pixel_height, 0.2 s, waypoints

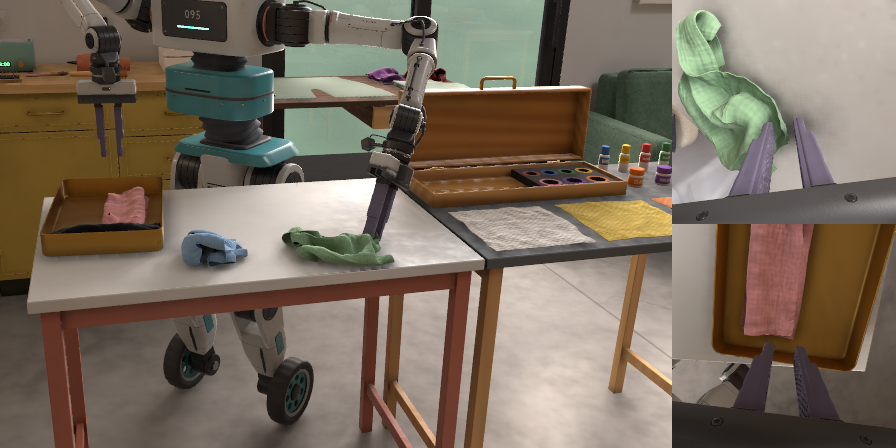R -517 489 1780, 1 100 0, -98 1 -21, 25. L 97 596 1558, -26 88 -39, 49 47 73, 24. Base. Camera 618, 1 35 94, 100 -3 0

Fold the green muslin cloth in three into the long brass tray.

R111150129 L372233023500500500494 B500500500
